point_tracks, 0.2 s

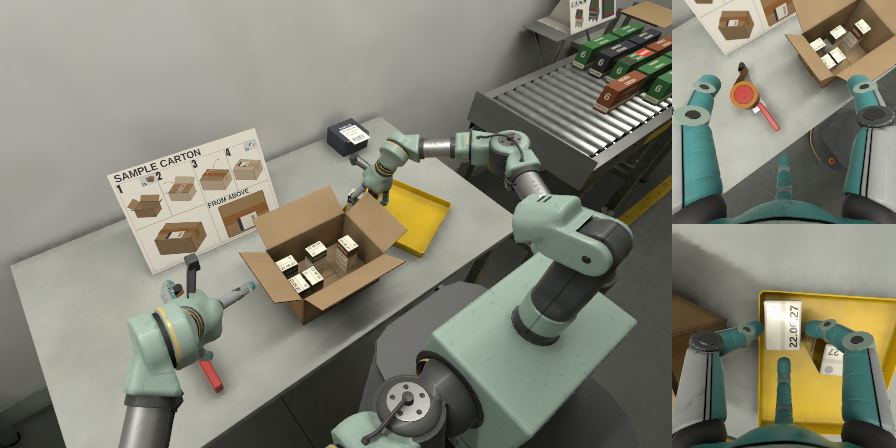R 88 -77 1316, -33 52 79, 80 -28 52, 53, tips 0 -35 147, 30 18 146, -30 17 146. L -227 152 747, -6 4 100, 87 -48 7, 142, tips 0 82 147, 71 -41 147, -71 -41 147. Base. Camera 1015, 6 -67 -74
0: (378.6, 175.0, 1.222)
1: (353.8, 201.5, 1.297)
2: (371.9, 195.5, 1.335)
3: (0.000, -0.035, 0.147)
4: (0.030, 0.018, 0.146)
5: (-0.030, 0.017, 0.146)
10: (188.6, 321.6, 0.628)
11: (248.1, 285.9, 0.754)
12: (166.6, 331.2, 0.741)
13: (0.000, 0.082, 0.147)
14: (0.071, -0.041, 0.147)
15: (-0.071, -0.041, 0.147)
base: (0.000, 0.000, 0.000)

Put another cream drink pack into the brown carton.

0: (378.5, 175.8, 1.224)
1: (353.4, 202.3, 1.299)
2: (372.0, 196.1, 1.338)
3: (0.000, -0.036, 0.146)
4: (0.032, 0.018, 0.146)
5: (-0.031, 0.018, 0.146)
10: (188.6, 321.6, 0.628)
11: (248.1, 285.9, 0.754)
12: (166.6, 331.3, 0.741)
